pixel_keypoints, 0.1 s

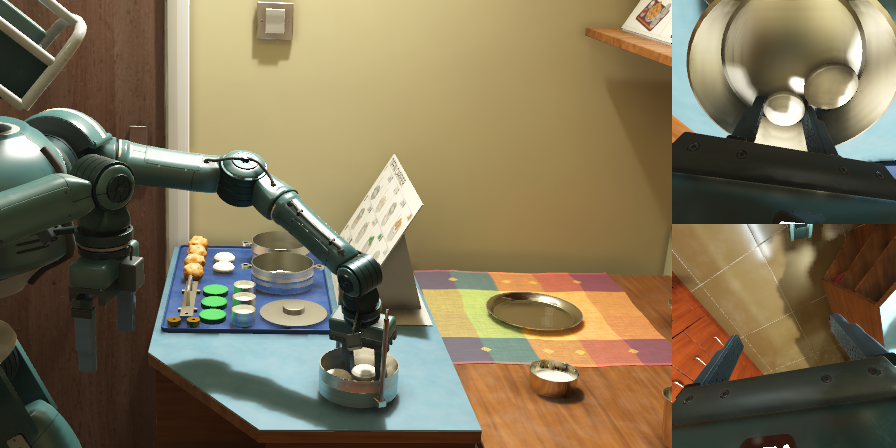R -289 148 1197, -4 95 31, 18 -30 94, 110. L 52 265 1708, 6 85 52, -92 -16 36, 47. Base. Camera 797, 5 -95 -31

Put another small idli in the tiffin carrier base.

R270540500 L525637500507709502549723499 B500500500
